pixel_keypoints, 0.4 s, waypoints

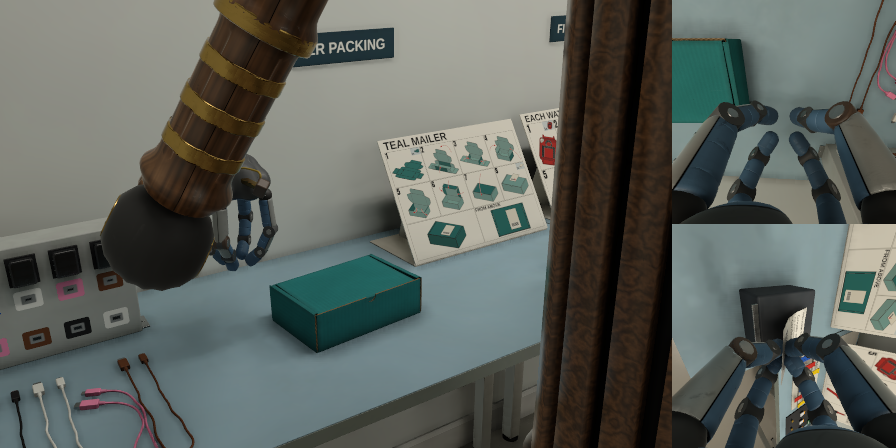R 608 -17 1347, -26 61 75, 30 -69 66, 2, tips 0 -9 178, 12 1 176, 0 12 176, -12 0 180. L -169 53 1094, 3 94 34, -17 34 -92, 27, tips 0 24 179, 24 0 179, 0 -23 179, -23 0 179. Base. Camera 590, -4 -94 -34

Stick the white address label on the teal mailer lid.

R813401507778462508778456505t500510494i491498495m500492496r518500489 L394445500396554498405537503t500500500i500500500m500500500r499500501 B500500500
